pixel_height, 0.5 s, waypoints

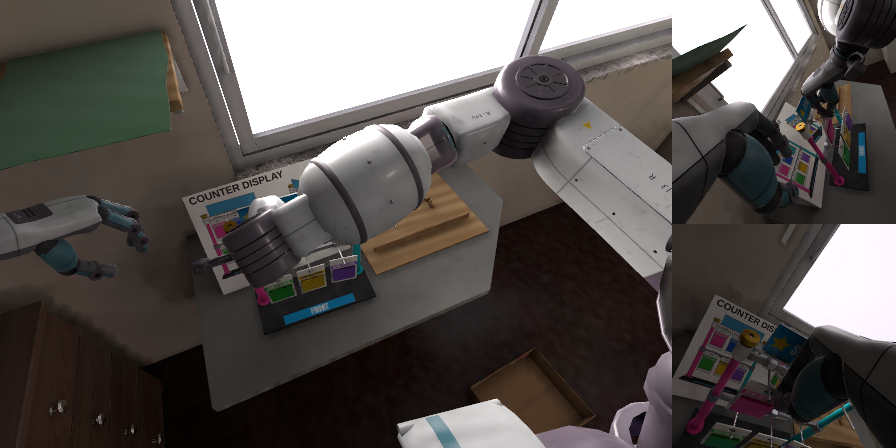R -155 559 422, -1 98 21, -12 -21 97, 0, tips 21 47 153, 25 64 155, 9 56 79. L -383 448 319, 12 98 17, -56 20 -80, 36, tips 22 -30 153, 34 -86 155, 9 -86 154. Base. Camera 865, -4 77 64, 100 5 0

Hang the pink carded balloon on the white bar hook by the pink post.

R275241304501500500500t500498500i500501500m500500500 L120254417500500500501t500500500i500500500m499500500
